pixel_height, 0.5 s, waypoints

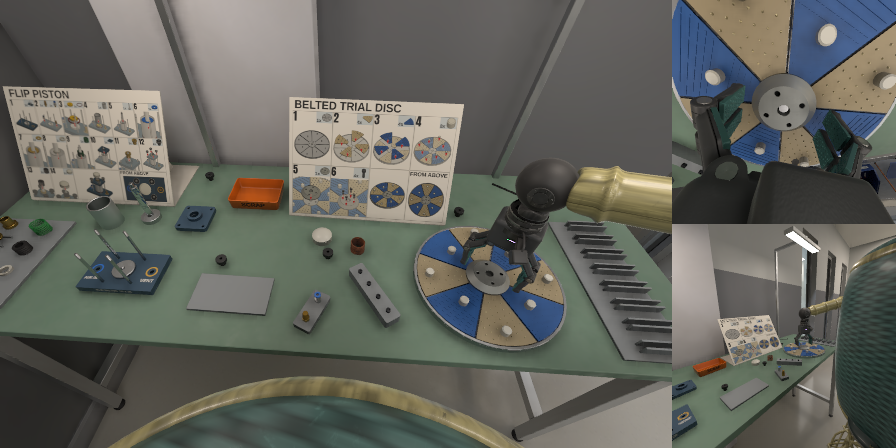R 338 550 386, -1 100 -1, 78 0 -62, 100. Base. Head 17 47. Camera 602, 0 73 69, 100 0 0

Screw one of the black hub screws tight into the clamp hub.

R491265067500491500461 E500500
